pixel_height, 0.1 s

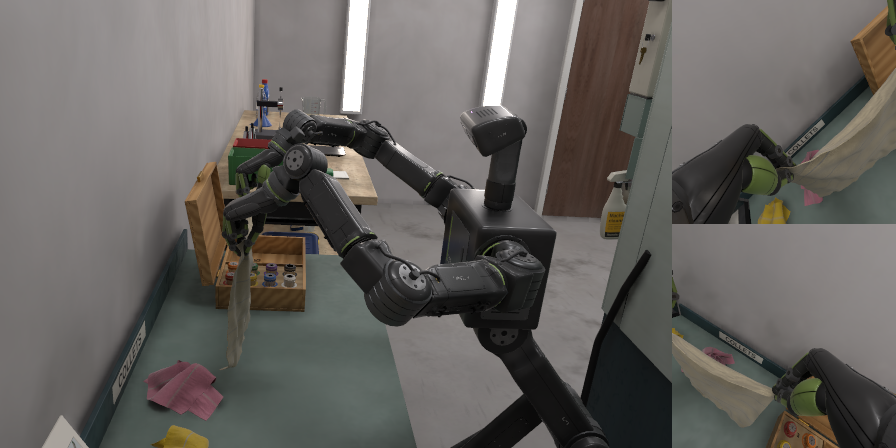R -171 472 1367, -2 96 -28, -98 -7 -18, 0, tips 16 45 124, 23 51 126, 6 45 124, -10 43 56, -22 42 51. L -155 475 1109, -8 100 1, 99 8 -11, 0, tips 13 -40 125, 24 -46 124, 6 -49 126, -10 -43 56, -22 -42 51. Base. Camera 792, 2 35 94, 100 -7 0

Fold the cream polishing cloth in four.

R252211303502500501500t503530484i495482492m498488492r500500500l501499501 L243260294t506465482i494514493m498517490r500500500l501501500 B500500500
